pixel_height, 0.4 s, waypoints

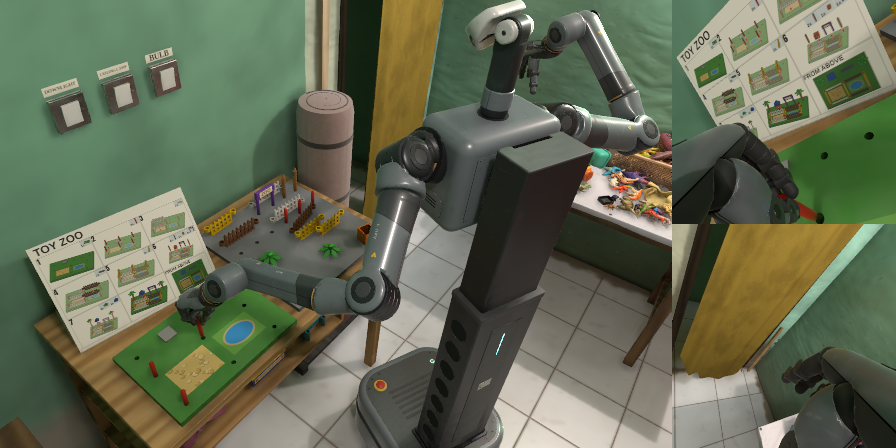R 616 622 1475, 1 100 0, -9 0 100, 96, tips 17 -13 122, 29 106 123, 6 107 125, -18 107 121. L -324 1009 823, -3 100 -2, 93 2 -37, 1, tips 17 -38 123, 24 -54 124, 6 -57 125, -14 -43 56. Base. Camera 1107, 2 64 77, 100 -3 0

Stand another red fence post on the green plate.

R525081486t500500500 L200322078500500500499t501490497i500504499m500508496r500500500 B500500500
